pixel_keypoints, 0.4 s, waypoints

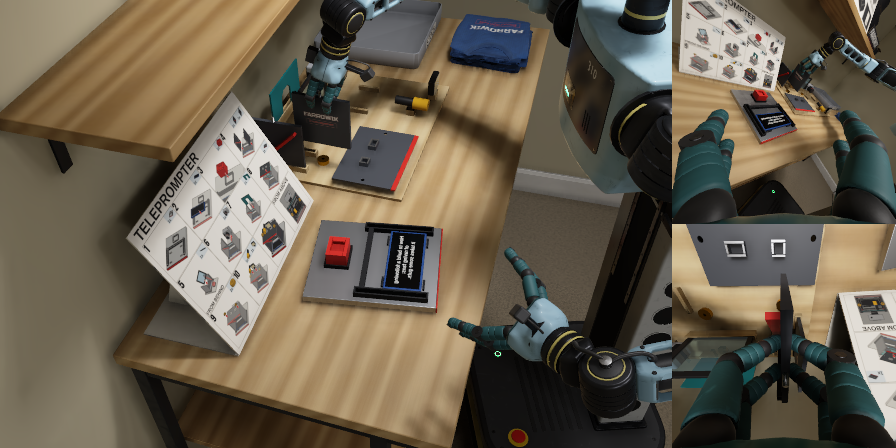R -31 -257 1489, -20 64 74, -33 66 -67, 1, tips 18 -7 130, 19 10 131, -19 9 131, -19 -8 131. L 229 106 1039, -50 -42 76, 63 -78 -1, 112, tips 19 66 131, 19 -66 131, -19 -66 131, -19 66 131. Base. Camera 1024, -5 -72 -69

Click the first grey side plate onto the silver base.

R538297415524366419522372421t500527482i500461468m500459466r500539468 L710669500679553500624656500t500500500r500500500 B500500500
